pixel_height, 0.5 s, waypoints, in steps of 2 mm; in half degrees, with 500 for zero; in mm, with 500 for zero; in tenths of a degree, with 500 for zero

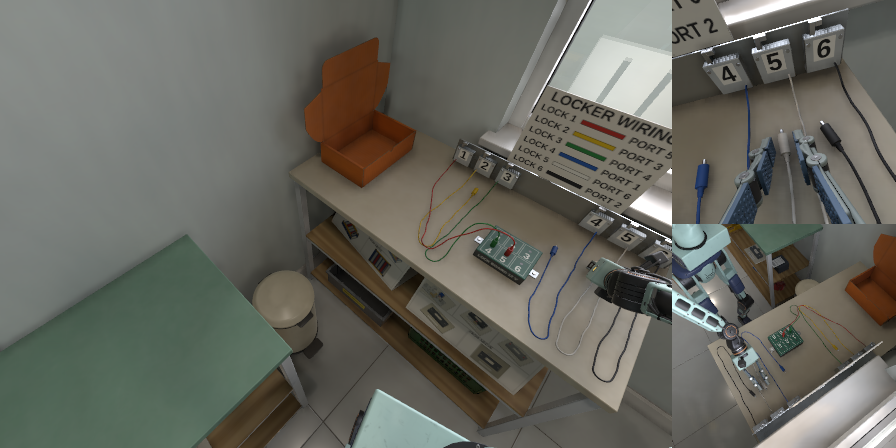R 710 735 423, 49 67 55, 74 1 -67, 28. Base. Camera 1538, 0 78 62, 100 0 0

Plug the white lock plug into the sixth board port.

R600270402500500500472 B500500500
